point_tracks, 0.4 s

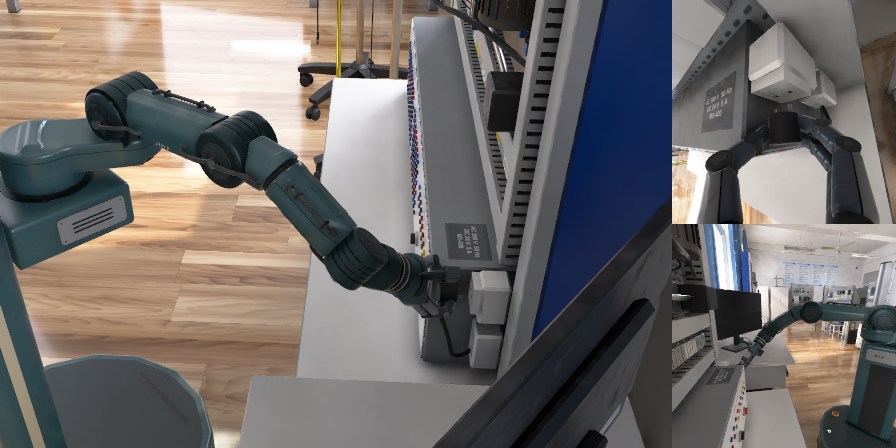R 169 106 1224, 63 26 73, -4 95 -30, 23, tips 0 -19 121, 10 19 123, -10 18 123. Camera 987, 1 -81 -58
0: (399.4, 274.4, 1.136)
1: (442.8, 277.3, 1.231)
2: (442.8, 303.9, 1.218)
3: (0.000, -0.019, 0.121)
4: (0.010, 0.019, 0.123)
5: (-0.010, 0.018, 0.123)

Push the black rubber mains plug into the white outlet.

0: (405.3, 273.5, 1.135)
1: (448.1, 281.3, 1.227)
2: (448.1, 298.8, 1.219)
3: (0.000, 0.014, 0.102)
4: (0.010, -0.009, 0.109)
5: (-0.010, -0.012, 0.108)
